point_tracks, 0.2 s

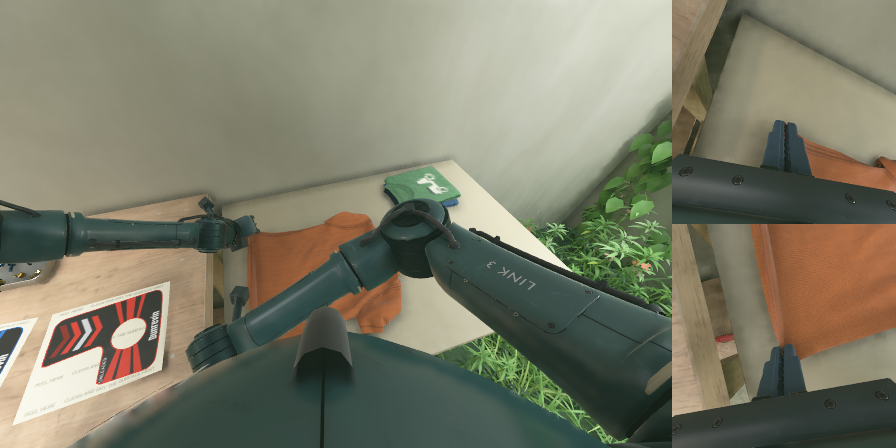R -167 246 521, -8 37 92, 96 -23 17, 3. L -250 20 729, 4 -1 100, 92 -39 -4, 3. Base. Head -2 48. Camera 598, 0 -67 -74
0: (236.4, 348.8, 0.410)
1: (247.2, 345.7, 0.519)
2: (258.8, 342.2, 0.523)
10: (228.1, 231.9, 0.609)
11: (251.0, 228.3, 0.728)
12: (243.6, 231.5, 0.729)
base: (0.000, 0.000, 0.000)
head: (-0.035, 0.839)

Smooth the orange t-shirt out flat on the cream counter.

0: (234.6, 351.9, 0.417)
1: (246.0, 348.8, 0.526)
2: (256.3, 345.7, 0.530)
10: (227.0, 235.3, 0.618)
11: (250.0, 230.9, 0.737)
12: (241.9, 234.3, 0.738)
head: (-0.034, 0.837)
